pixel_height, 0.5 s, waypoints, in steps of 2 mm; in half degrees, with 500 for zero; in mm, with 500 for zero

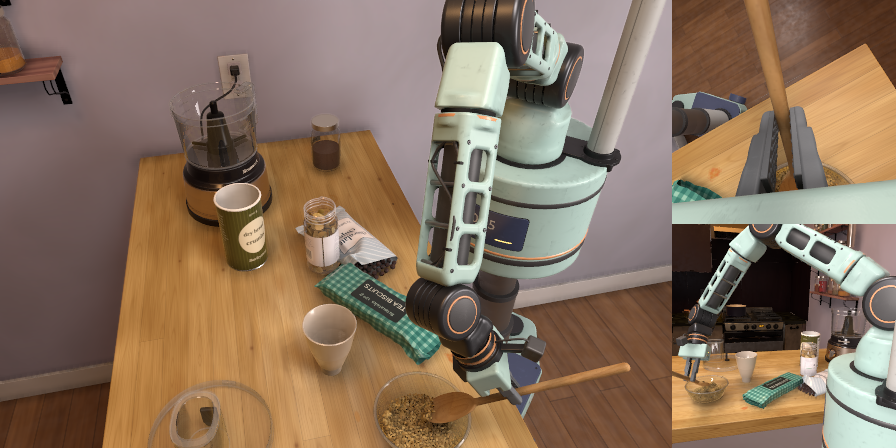R 264 731 476, 58 81 -7, -13 0 -99, 11. Camera 1841, -1 63 78, 100 2 0

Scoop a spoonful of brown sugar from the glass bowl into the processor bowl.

R498402547498500486489
